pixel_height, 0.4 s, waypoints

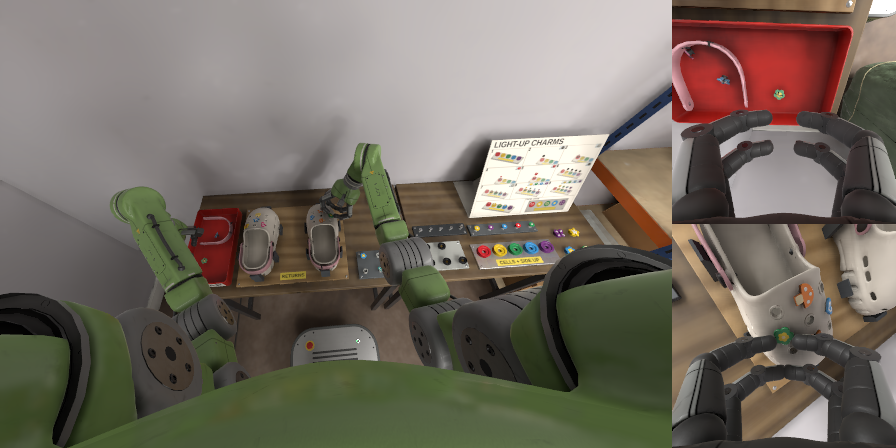R -14 684 443, -42 90 -15, -87 -34 35, 14, tips 18 -14 131, 18 16 131, -18 6 130, -18 -6 130. L -473 662 281, -13 99 -1, 8 0 -100, 23, tips 18 20 131, 18 -20 131, -18 -19 130, -18 19 130. Base. Head -5 60. Camera 773, 0 87 50, 100 0 0

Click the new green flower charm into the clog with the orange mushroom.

R331213084500500500486t500510494i499483491m500487491r500513491 L187250111500500500499t500500500i500500500m500501500r500500500 B500500500 E501500
